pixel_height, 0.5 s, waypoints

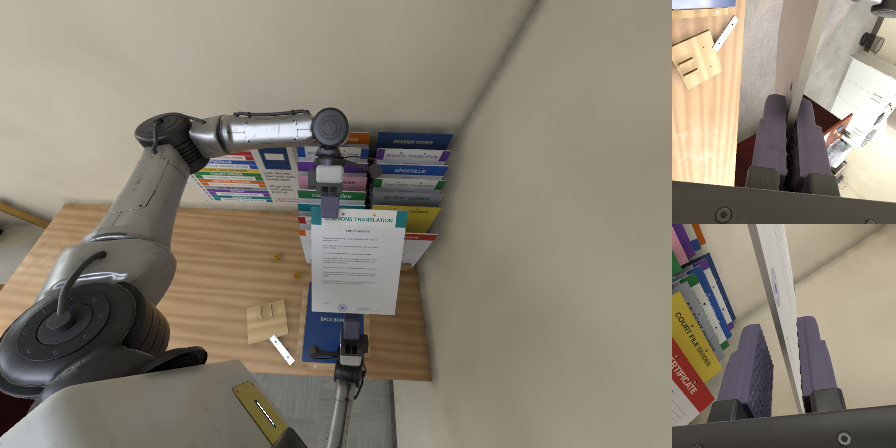R 42 641 54, 3 -71 71, -3 -71 -71, 20. L -14 436 263, -3 71 -70, -3 -70 -71, 4. Base. Head 42 62. Camera 950, 0 88 47, 100 0 0

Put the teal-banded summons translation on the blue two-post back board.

R352310328 L329211514499500500496 B500500500
